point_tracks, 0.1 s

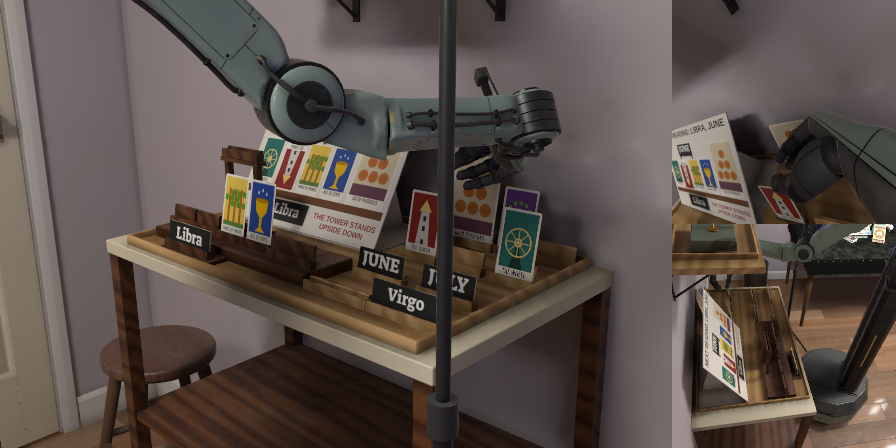R 208 -100 1320, -64 34 69, 70 -10 70, 18, tips 19 37 149, 28 74 150, 5 75 150, -16 75 145. Base. Camera 1272, -3 -96 -27
0: (510.8, 136.0, 1.237)
1: (448.8, 165.9, 1.306)
2: (461.9, 164.8, 1.333)
3: (0.019, 0.037, 0.149)
4: (0.028, 0.074, 0.150)
5: (0.005, 0.075, 0.150)
6: (-0.016, 0.075, 0.145)
base: (0.000, 0.000, 0.000)

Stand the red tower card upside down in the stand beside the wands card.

0: (508.4, 141.1, 1.242)
1: (446.4, 170.1, 1.311)
2: (459.5, 169.1, 1.338)
6: (-0.016, 0.076, 0.145)
